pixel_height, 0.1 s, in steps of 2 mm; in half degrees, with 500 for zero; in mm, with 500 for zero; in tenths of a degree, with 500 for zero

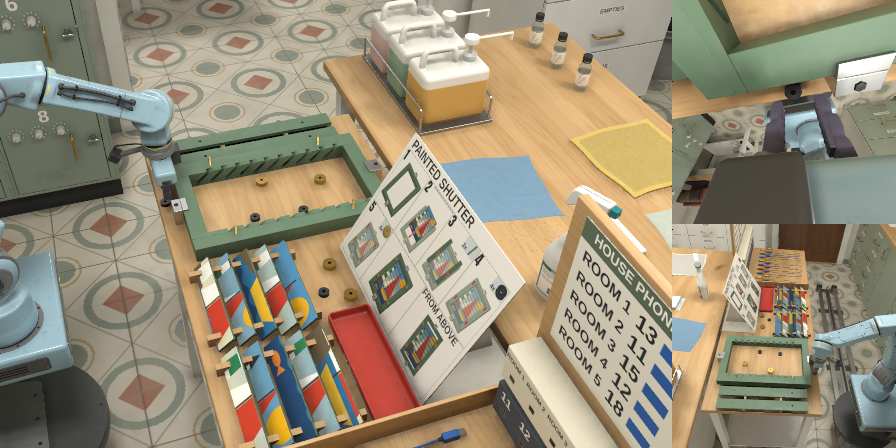R -360 1080 1317, 0 100 0, 33 0 -94, 31. Base. Camera 1968, 1 67 74, 100 -2 0

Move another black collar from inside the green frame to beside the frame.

R176179453500500500500 B500500500
